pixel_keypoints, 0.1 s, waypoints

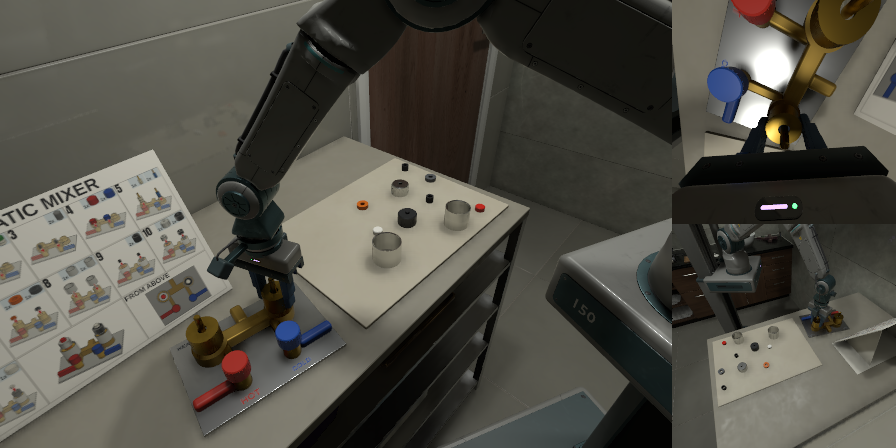R -105 125 682, 7 78 62, -90 -22 38, 45. Base. Camera 571, -8 -78 -62

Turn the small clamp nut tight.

R425529498440624486436589512 B500500500
